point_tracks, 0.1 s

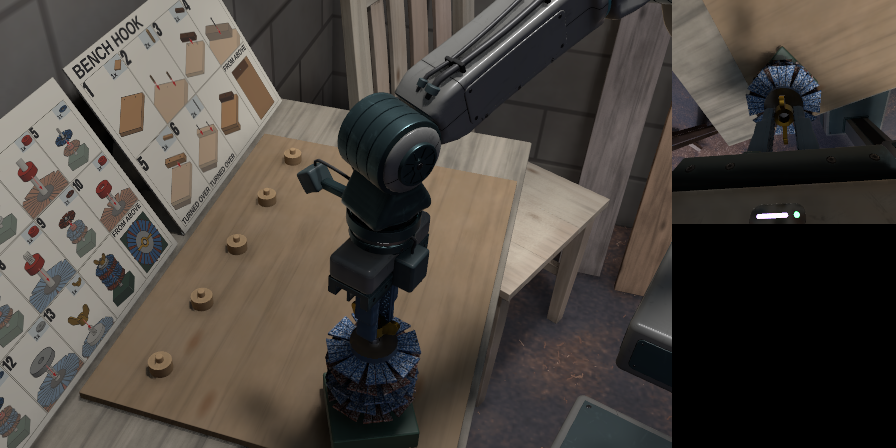R 42 100 785, -2 76 65, 58 -52 63, 21. Base. Camera 767, 1 -76 -65
0: (381.2, 232.5, 0.706)
1: (363.6, 329.9, 0.772)
2: (384.9, 306.3, 0.798)
base: (0.000, 0.000, 0.000)

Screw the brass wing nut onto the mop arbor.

0: (380.6, 237.5, 0.710)
1: (368.7, 327.8, 0.782)
2: (379.1, 316.2, 0.795)
